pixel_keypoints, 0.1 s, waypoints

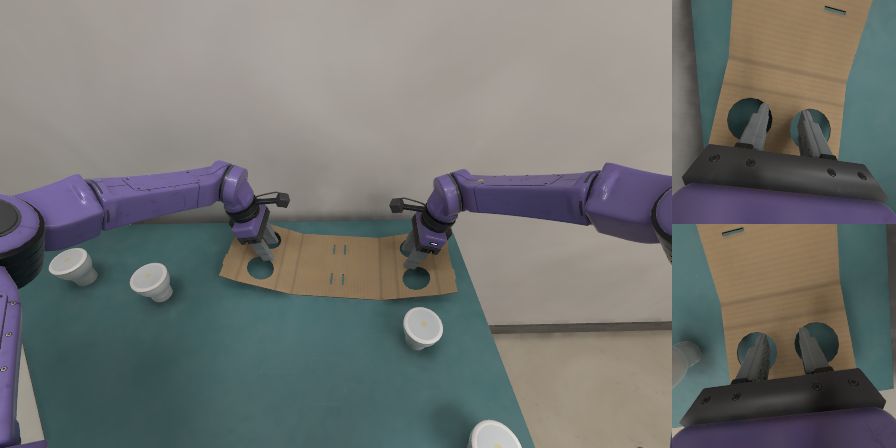R 179 76 728, -24 65 72, 7 -73 68, 42. L -165 58 743, 24 67 70, -6 73 -68, 42. Base. Camera 640, 0 -68 -73

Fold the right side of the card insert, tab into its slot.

R603490478581555481577524482 L416481476439535502439524465 B501500500
